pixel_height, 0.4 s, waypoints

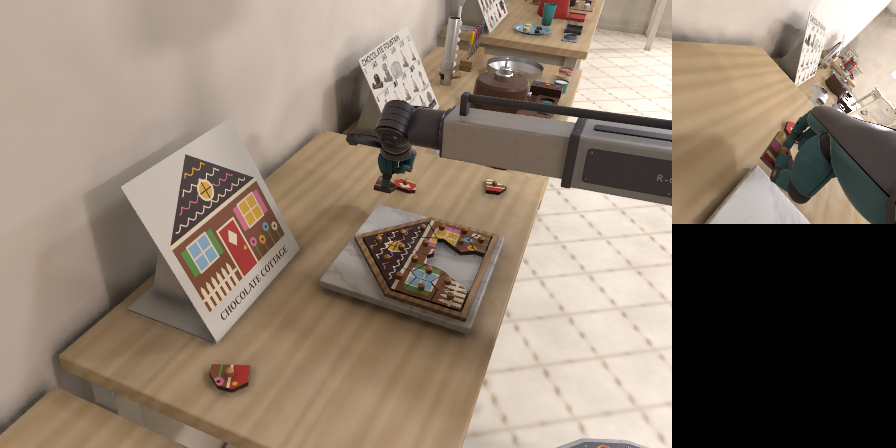R 138 654 1152, -1 100 0, 20 0 98, 0, tips 18 36 104, 19 58 104, 7 32 73, -8 28 66, -16 30 57. Base. Camera 721, 2 55 83, 100 -4 0

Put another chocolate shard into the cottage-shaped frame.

R415208066499499500501t500504497i501494497m500501498r500500497l500500500 B500500500
